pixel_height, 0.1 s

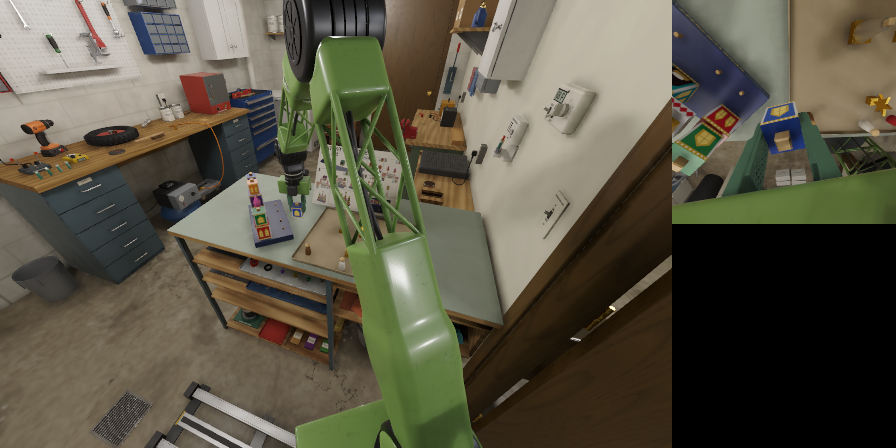R -148 536 774, 1 100 0, 99 -1 -13, 37. Base. Head -14 38. Camera 691, 0 61 79, 100 0 0

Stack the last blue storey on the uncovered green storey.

R284205176500482501490 B500500500 E500500
